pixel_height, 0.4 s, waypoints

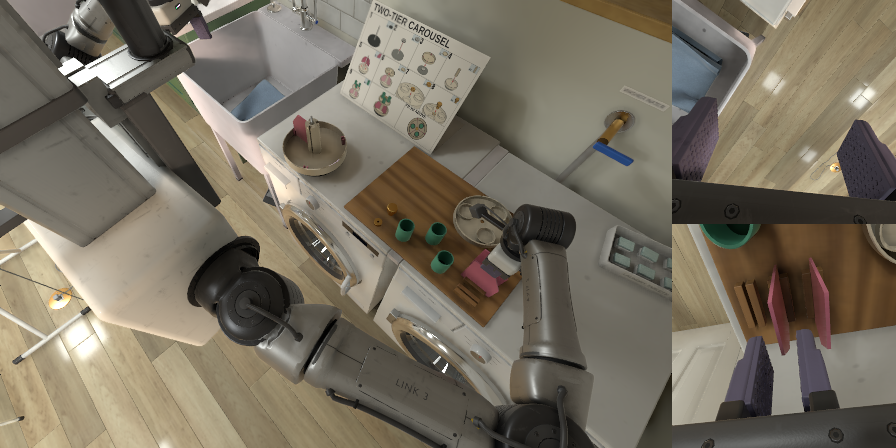R 336 633 231, 0 100 0, 72 0 69, 22. L -369 451 750, 20 98 -7, -35 0 -94, 94. Base. Camera 770, -2 88 47, 100 2 0

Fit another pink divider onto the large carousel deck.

R485270100501499500500 B500500500
